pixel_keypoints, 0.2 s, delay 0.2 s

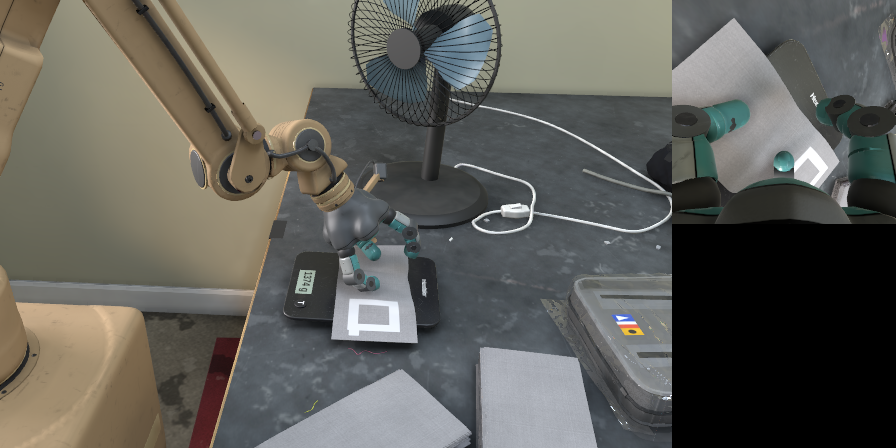R 71 53 970, 57 73 38, 33 22 -92, 66, tips 0 -43 116, 37 21 120, -38 22 117. Camera 583, 1 -86 -51

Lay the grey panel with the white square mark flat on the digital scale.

R504463503544547481554557525t500518496i476486487m525486489
